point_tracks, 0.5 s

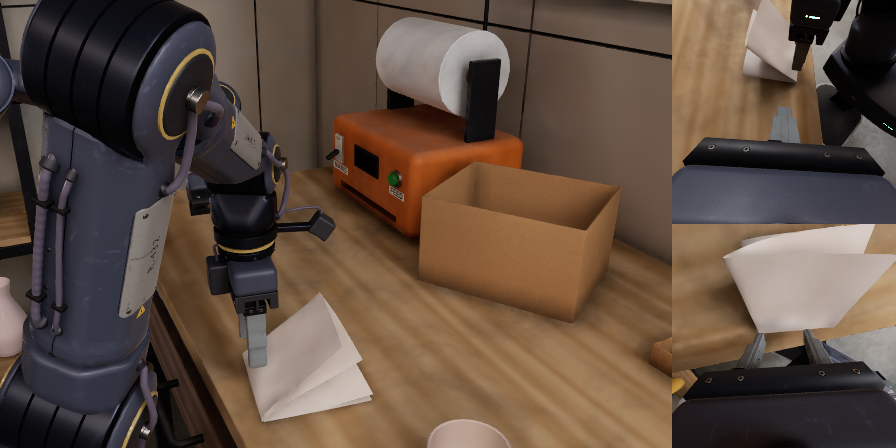R -100 140 815, 0 92 40, 28 38 -88, 55. L -129 42 936, 23 93 -28, -94 14 -31, 0. Camera 1383, 0 -92 -40
0: (245.8, 249.8, 0.767)
1: (246.0, 324.6, 0.848)
2: (257.1, 358.2, 0.782)
10: (224.5, 173.8, 0.970)
11: (233.6, 254.8, 0.932)
12: (248.0, 252.5, 0.939)

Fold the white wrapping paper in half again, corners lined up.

0: (247.3, 261.0, 0.773)
1: (247.1, 334.0, 0.854)
2: (258.4, 368.3, 0.788)
10: (224.5, 173.8, 0.969)
11: (233.7, 254.7, 0.932)
12: (248.0, 252.5, 0.939)
